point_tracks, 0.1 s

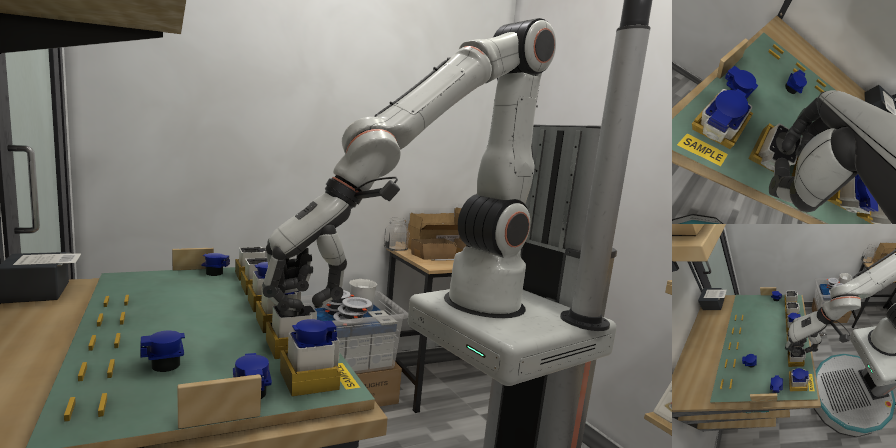R -48 143 787, 6 97 23, -96 12 -27, 4, tips 24 48 155, 25 86 157, 9 61 105, -14 55 92, -31 56 83. Base. Camera 380, 5 -98 -19
0: (301.2, 239.4, 0.759)
1: (313.7, 306.6, 0.791)
2: (299.7, 309.1, 0.784)
3: (0.024, 0.048, 0.155)
4: (0.025, 0.086, 0.157)
5: (0.009, 0.061, 0.105)
6: (-0.014, 0.055, 0.092)
7: (-0.031, 0.056, 0.083)
base: (0.000, 0.000, 0.000)

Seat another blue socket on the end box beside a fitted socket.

0: (301.6, 226.7, 0.755)
1: (314.1, 294.8, 0.786)
2: (300.1, 297.2, 0.780)
3: (0.024, 0.049, 0.155)
4: (0.025, 0.085, 0.157)
5: (0.009, 0.062, 0.105)
6: (-0.014, 0.057, 0.093)
7: (-0.030, 0.056, 0.083)
